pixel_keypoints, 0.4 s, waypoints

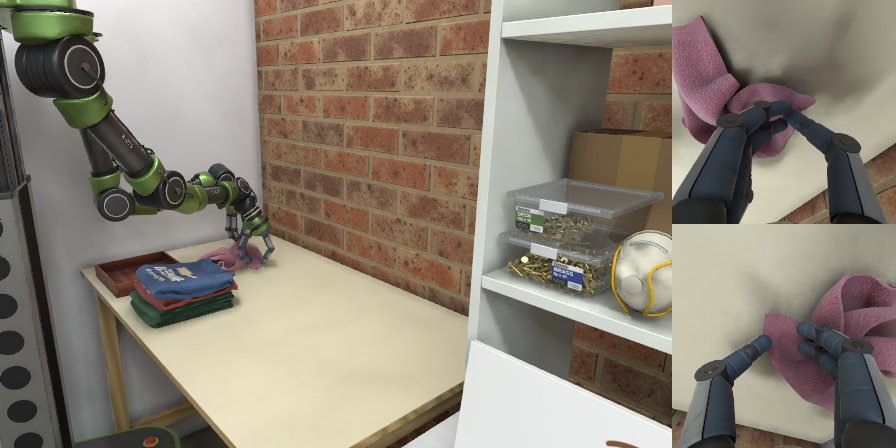R -266 117 1660, -8 95 31, -99 -11 9, 28, tips 0 -23 144, 12 22 146, -12 22 146. L -345 49 1776, 2 98 19, 49 -18 85, 0, tips 0 11 144, 12 -4 145, -12 -2 147. Base. Camera 587, 0 -96 -27

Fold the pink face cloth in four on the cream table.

R420502501427554501411552501t500497501i500502501m500502500 L401469500t500471482i500521488m500525484 B500500500
